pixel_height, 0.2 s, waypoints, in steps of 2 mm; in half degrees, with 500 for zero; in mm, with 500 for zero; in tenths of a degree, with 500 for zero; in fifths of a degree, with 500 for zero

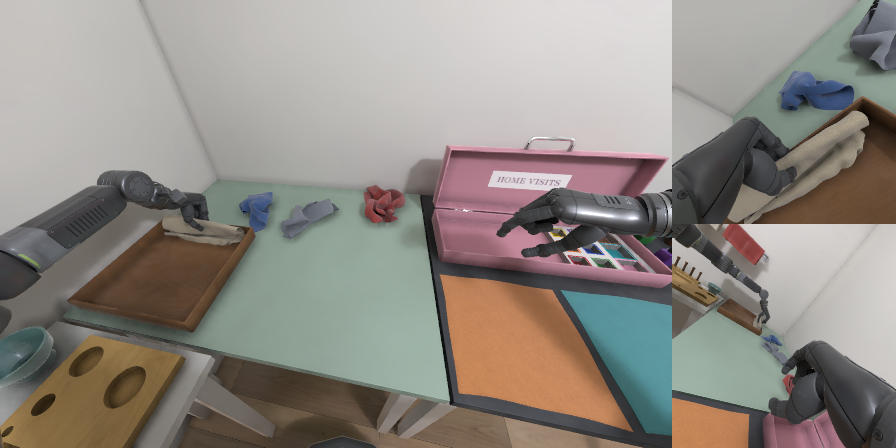R 307 292 272, -45 87 22, -78 -50 39, 25, tips 15 19 124, 15 75 125, 6 43 74, -10 40 66, -22 39 59. L -419 437 514, 0 100 0, -24 0 -97, 1, tips 16 -29 124, 21 -47 124, 4 -45 124, -12 -47 122, -28 -90 109. Base. Head 12 32. Camera 1264, -2 66 75, 100 3 0

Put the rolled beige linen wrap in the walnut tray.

R517240486500500500499t500500500i500500500m500500499r500500500l500499500 L201225412513498496499t501489497i499507497m500502499r500500500l500500500 B500500500
